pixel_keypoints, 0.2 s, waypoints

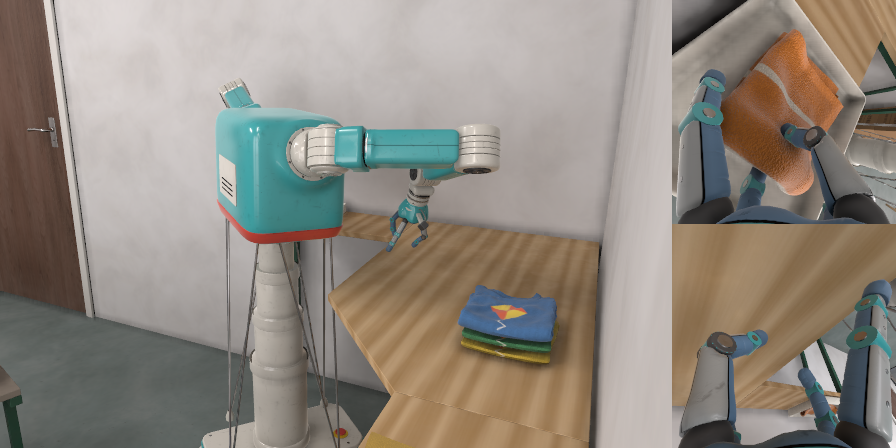R 194 39 1550, -18 80 57, -78 -46 41, 48, tips 0 -31 123, 90 0 114, 0 31 123, -96 0 109. L -153 -95 2137, 59 80 -6, 68 -54 -49, 3, tips 0 4 123, 76 0 122, 0 -12 125, -76 0 122. Base. Camera 564, 0 -96 -28

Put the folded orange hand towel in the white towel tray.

R579467500577527501559512499t500500500i503500497m500500500r500500500 L441427502461461502459464499t500477481i502500499m500538469r498500499 B500500500
